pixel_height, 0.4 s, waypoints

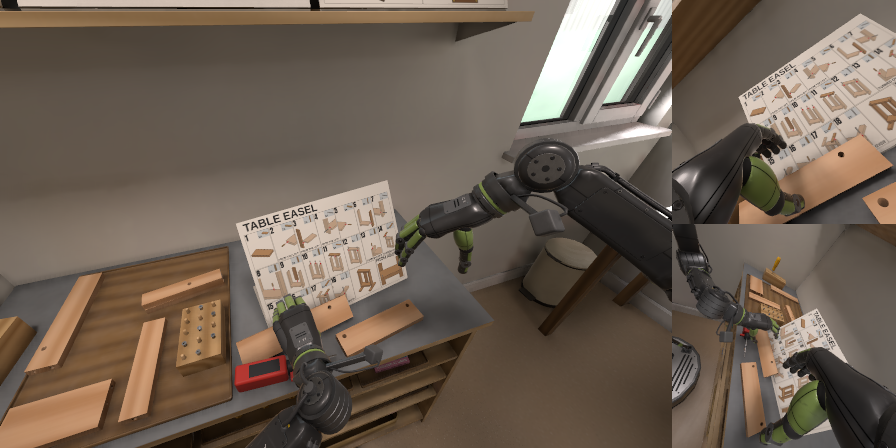R 173 356 344, 0 100 0, -98 0 22, 90, tips 15 -6 124, 21 99 126, 4 99 125, -12 100 121, -27 96 107. L -77 545 346, -17 81 57, 39 58 -71, 70, tips 15 -5 125, 21 -90 126, 4 -89 126, -13 -90 121, -28 -90 109. Base. Head -13 38. Camera 637, 0 61 79, 100 0 0

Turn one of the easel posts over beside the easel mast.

R431262281500500500501t500500500i500500500m500500500r500500500l499503498 L302326040499500501495t500498500i500503500m500502500r500502500l500501500 B500500500
